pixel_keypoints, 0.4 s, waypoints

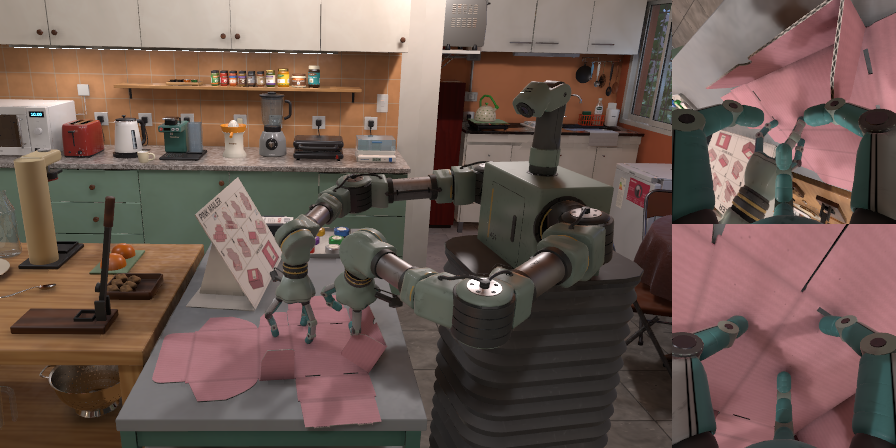R -98 261 1370, -1 95 31, 98 -5 18, 82, tips 0 -49 146, 42 24 147, -43 25 146. L 32 203 1251, -9 64 76, 11 76 -64, 44, tips 0 30 133, 26 -15 133, -26 -15 133. Base. Camera 693, 2 -95 -31

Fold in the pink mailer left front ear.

R460589500443658501477654499t500511494i489494491m510494492 L517587501513658492509614502t500508507i511494511m489494511 B500500500
